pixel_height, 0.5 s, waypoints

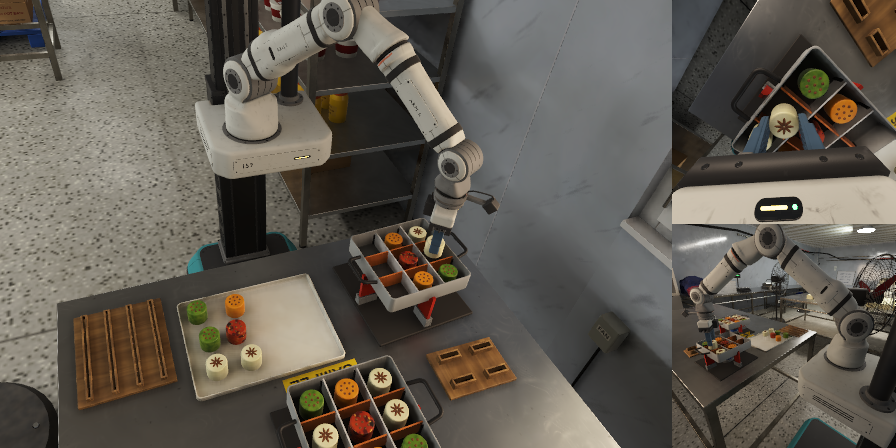R 294 786 840, 1 100 1, -35 1 -94, 39. Base. Camera 933, 5 67 74, 100 -8 0

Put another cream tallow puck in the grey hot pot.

R433250117500500500510 B500500500
